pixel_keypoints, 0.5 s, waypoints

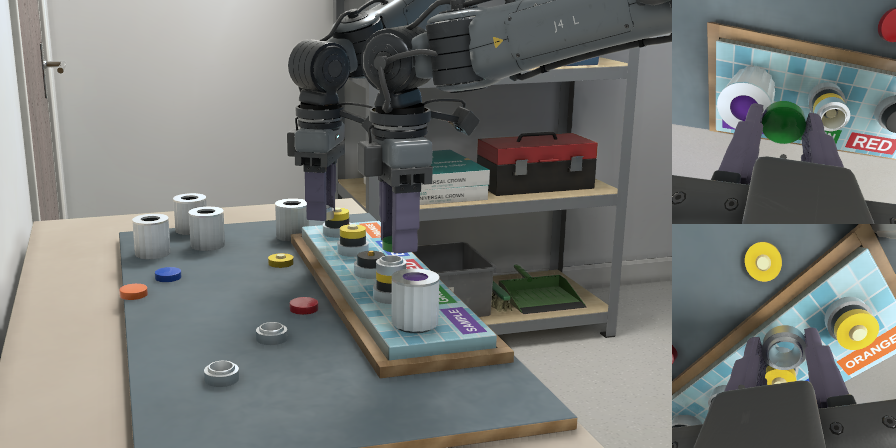R -22 -24 1367, 1 96 29, 27 -28 92, 36. L 74 15 1096, 1 96 28, -24 -27 93, 37. Base. Camera 474, -1 -96 -29

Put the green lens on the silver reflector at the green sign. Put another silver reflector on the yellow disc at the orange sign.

R499340543496461545504449539 L554385555548516550560534558 B500501500
